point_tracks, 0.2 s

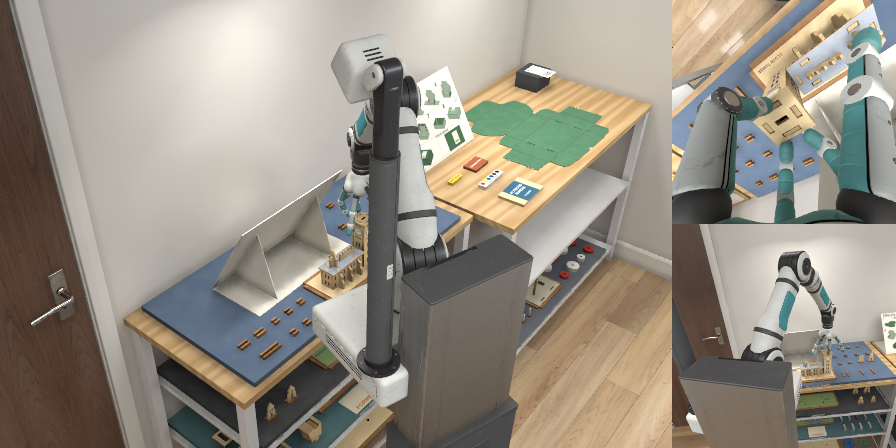R 76 -28 2218, 2 82 57, -76 -36 54, 49, tips 0 -32 146, 98 -32 142, 17 28 145, -17 28 146, -89 -29 145. Base. Camera 1461, -1 -81 -58
0: (361.2, 178.2, 2.150)
1: (370.3, 217.6, 2.199)
2: (351.9, 209.3, 2.237)
3: (0.000, -0.032, 0.146)
4: (0.098, -0.032, 0.142)
5: (0.017, 0.028, 0.145)
6: (-0.017, 0.028, 0.146)
7: (-0.089, -0.029, 0.145)
base: (0.000, 0.000, 0.000)

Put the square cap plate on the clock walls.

0: (361.4, 178.4, 2.149)
1: (370.0, 217.6, 2.200)
2: (352.3, 209.6, 2.235)
3: (0.000, -0.032, 0.145)
4: (0.108, -0.035, 0.134)
5: (0.020, 0.027, 0.146)
6: (-0.020, 0.027, 0.146)
7: (-0.102, -0.033, 0.137)
